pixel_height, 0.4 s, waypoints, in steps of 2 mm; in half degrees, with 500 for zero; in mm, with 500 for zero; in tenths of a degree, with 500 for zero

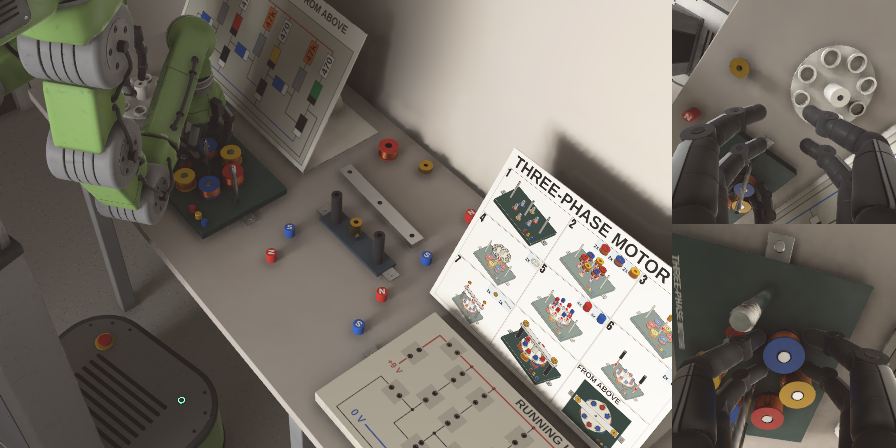R -247 1184 1234, 0 100 0, 61 0 79, 34, tips 18 -24 146, 18 25 146, -18 25 146, -18 -25 147. L -404 1115 1339, 0 100 0, 19 0 98, 32, tips 19 24 146, 18 -24 146, -18 -25 146, -18 25 147. Base. Camera 2005, 0 75 66, 100 0 0

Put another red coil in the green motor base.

R205136420500500500499t500500500i500500500m500500500r500500500 L127081445500500500501t500499500i500500500m500500500r500500500 B500500500
